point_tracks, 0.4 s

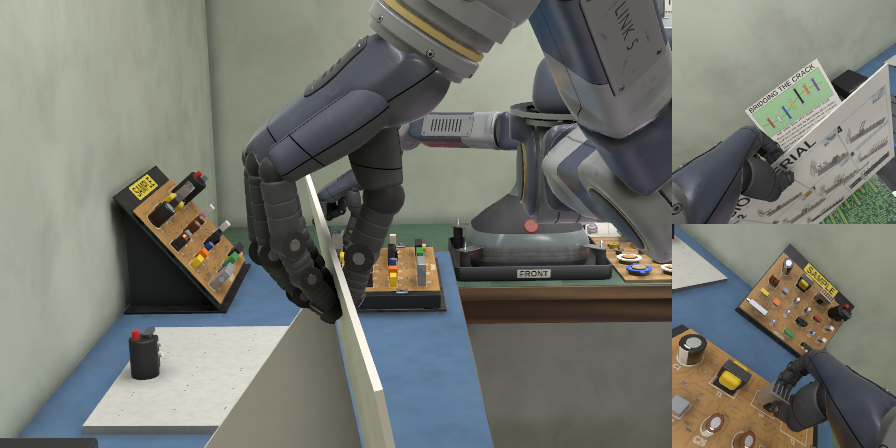R 3 25 1871, -2 97 23, -100 -4 5, 13, tips 16 31 124, 23 60 125, 7 60 125, -10 43 56, -22 42 51. L 0 33 542, 9 95 30, 99 -7 -9, 0, tips 15 -39 124, 20 -52 125, 5 -50 124, -12 -48 122, -28 -50 109. Base. Camera 531, -3 -97 -22
0: (338.0, 173.8, 1.843)
1: (345.2, 236.6, 1.870)
2: (327.6, 236.0, 1.872)
3: (0.016, 0.031, 0.124)
4: (0.023, 0.060, 0.125)
5: (0.007, 0.060, 0.125)
6: (-0.010, 0.043, 0.056)
7: (-0.022, 0.042, 0.051)
10: (313.0, 64.4, 0.506)
11: (352.6, 281.8, 0.541)
12: (316.3, 284.1, 0.543)
13: (0.015, -0.039, 0.124)
14: (0.020, -0.052, 0.125)
15: (0.005, -0.050, 0.124)
16: (-0.012, -0.048, 0.122)
17: (-0.028, -0.050, 0.109)
base: (0.000, 0.000, 0.000)

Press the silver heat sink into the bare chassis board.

0: (336.9, 174.0, 1.844)
1: (341.2, 236.7, 1.870)
2: (330.6, 236.4, 1.871)
3: (0.018, 0.056, 0.115)
4: (0.022, 0.047, 0.120)
5: (0.006, 0.047, 0.119)
6: (-0.010, 0.044, 0.055)
7: (-0.021, 0.041, 0.051)
10: (313.4, 62.7, 0.506)
11: (352.9, 280.3, 0.541)
12: (316.6, 282.6, 0.543)
13: (0.016, -0.072, 0.106)
14: (0.018, -0.028, 0.111)
15: (0.005, -0.040, 0.118)
16: (-0.011, -0.044, 0.120)
